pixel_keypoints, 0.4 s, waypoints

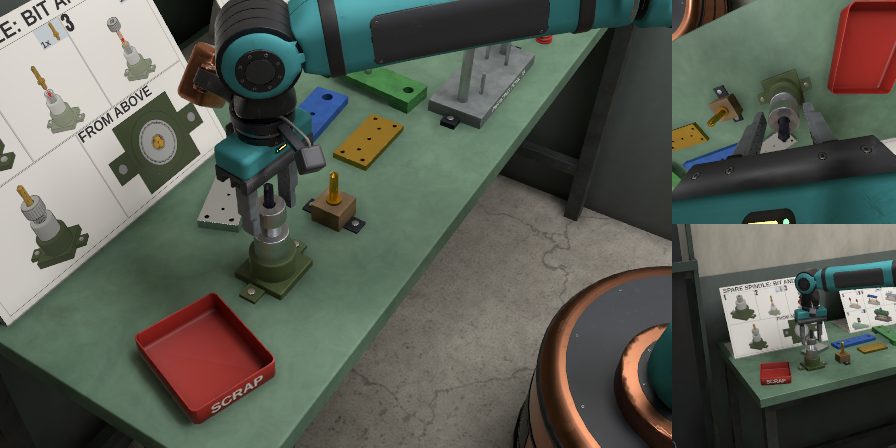R -78 -17 970, -1 71 70, -62 55 -56, 52. Camera 779, 0 -71 -70

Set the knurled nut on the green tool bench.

R427357500463482475403472525
